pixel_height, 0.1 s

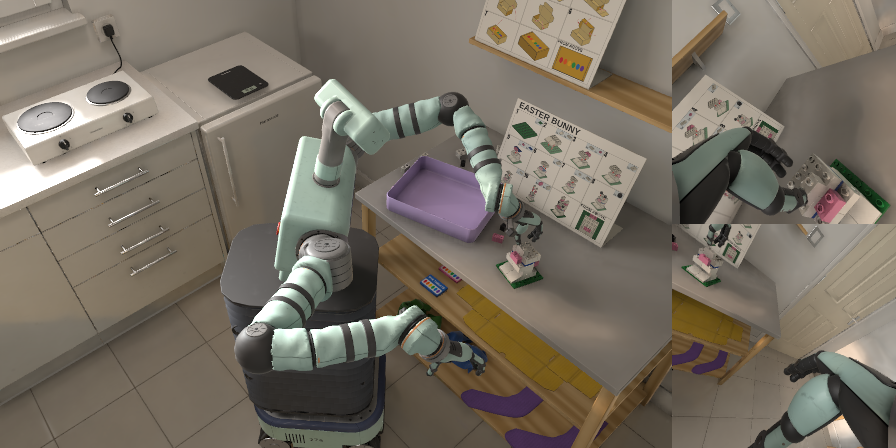R 197 1086 664, 0 100 0, 100 0 8, 81, tips 13 -10 103, 18 89 104, 3 90 105. L 463 1159 1107, 3 100 1, -96 4 -28, 27, tips 12 -19 105, 17 -61 106, 4 -55 104. Base. Camera 1298, -3 70 72, 100 5 0

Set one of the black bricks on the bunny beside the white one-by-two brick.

R453369212t500500500i500500500m500500500 L525239138500500500525t500525500i496475499m501518469 B500500500
